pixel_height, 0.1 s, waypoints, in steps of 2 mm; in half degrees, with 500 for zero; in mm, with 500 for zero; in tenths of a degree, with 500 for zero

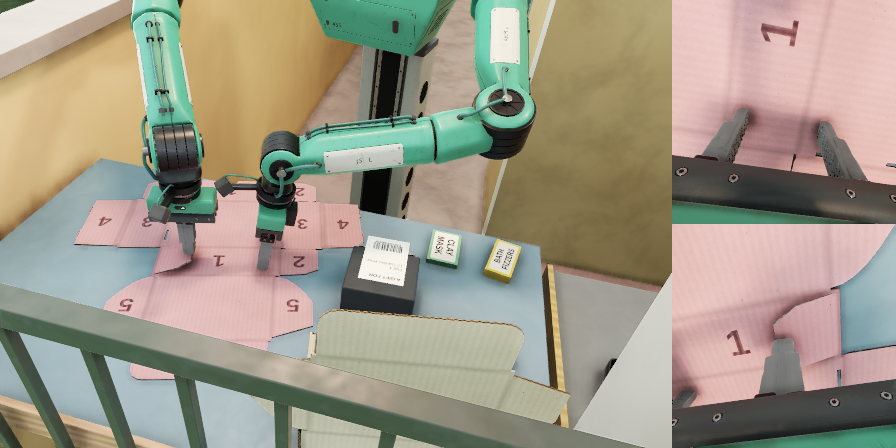R -236 645 730, -2 100 0, -100 -2 -5, 0. L -101 665 752, -17 98 -1, -5 0 100, 70. Base. Camera 1461, 3 62 78, 100 -6 0

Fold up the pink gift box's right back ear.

R167225432498500499500 L263251395501499500501 B500500500
